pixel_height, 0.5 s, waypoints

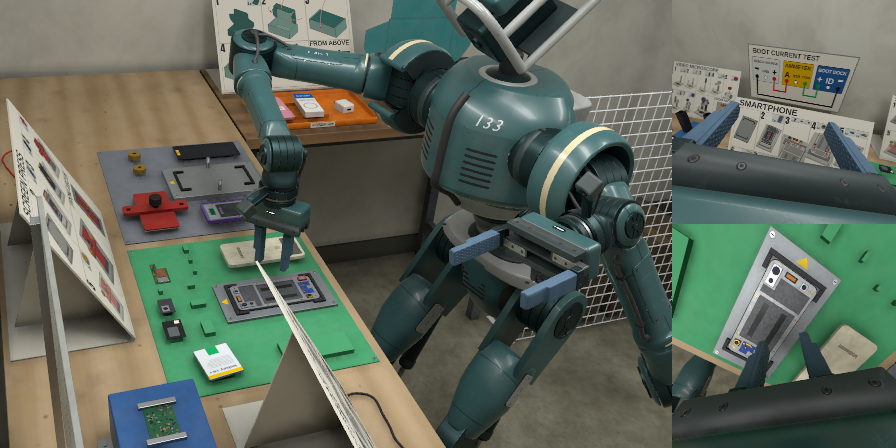R -38 799 1187, -2 100 -6, -92 0 39, 40. L 234 506 756, -83 11 -55, -53 13 83, 110. Base. Camera 862, 5 51 86, 100 -10 0

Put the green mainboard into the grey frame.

R238254063495590506500 L492274356
